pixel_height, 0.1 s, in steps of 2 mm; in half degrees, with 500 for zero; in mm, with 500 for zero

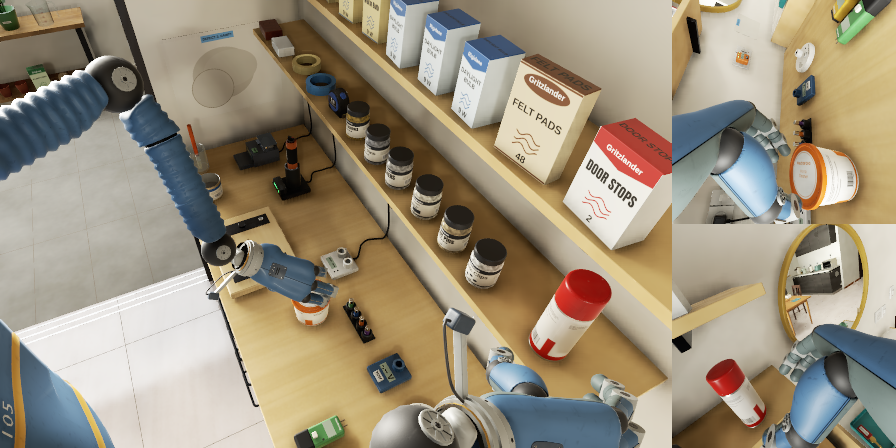R 299 605 277, 33 65 69, 90 0 -43, 99, tips 26 12 198, 42 138 200, 11 137 199, -19 65 106. L -71 1062 754, 32 79 51, -88 5 47, 73, tips 26 -26 198, 41 -123 199, 11 -125 200, -18 -64 106. Camera 2079, 0 73 68, 100 0 0

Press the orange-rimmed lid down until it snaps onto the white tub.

R549376737500500500501t500500500i500500500m500500500r500500500 L309285509485487509497t500499500i500502500m500503500r500500500
